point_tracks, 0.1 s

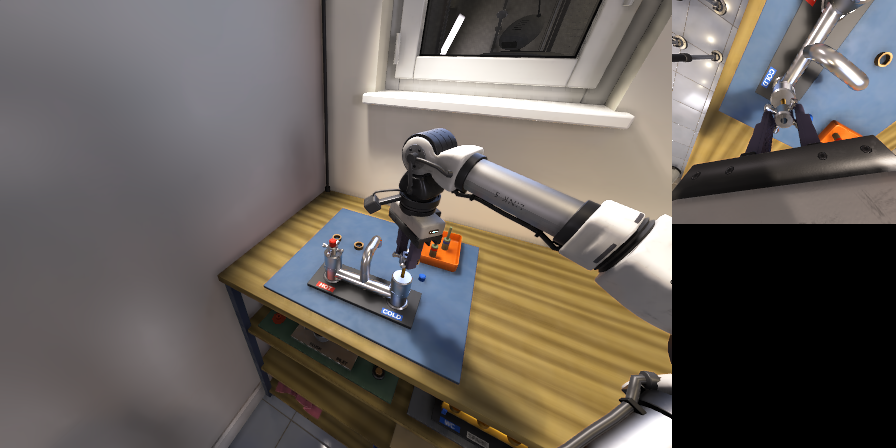R 147 69 529, 0 82 58, -30 -55 78, 30. Base. Camera 526, 0 -82 -58
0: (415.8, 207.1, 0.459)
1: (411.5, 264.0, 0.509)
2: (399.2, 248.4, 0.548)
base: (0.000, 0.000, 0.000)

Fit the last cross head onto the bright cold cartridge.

0: (416.2, 208.1, 0.460)
1: (407.9, 259.8, 0.522)
2: (403.0, 253.5, 0.538)
